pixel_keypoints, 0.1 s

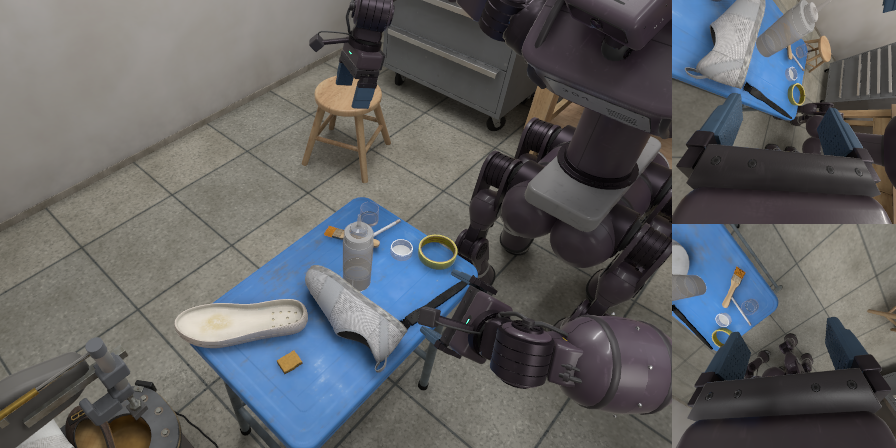R 37 -293 1118, -21 75 63, -33 -66 68, 94. L 182 134 825, -35 -21 91, 48 -88 -2, 94. Camera 894, 0 -69 -73

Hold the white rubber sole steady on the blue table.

R529221500 L639655497613580510578669493
